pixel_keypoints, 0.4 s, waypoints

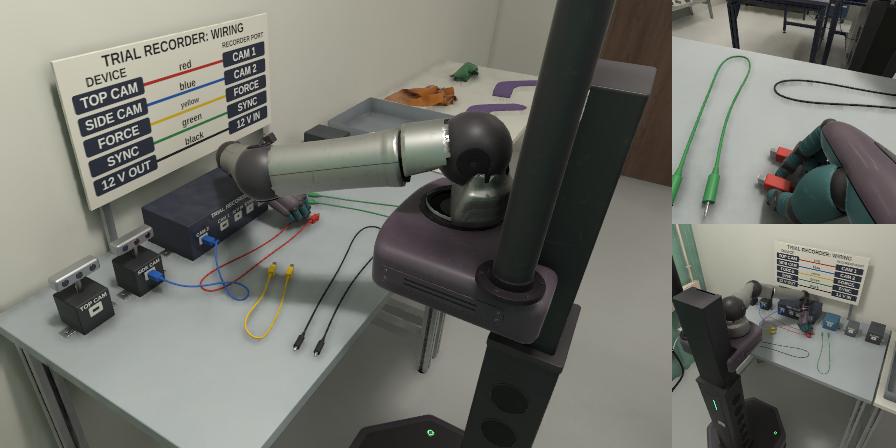R -90 -30 1325, 26 50 83, 83 32 -45, 2, tips 15 34 125, 16 59 126, 7 44 74, -10 41 66, -21 39 60. Base. Camera 1502, 3 -84 -54

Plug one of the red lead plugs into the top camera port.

R449443500462480499467482501t501519493i503482493m500500497r500500497l501500497 B500500500
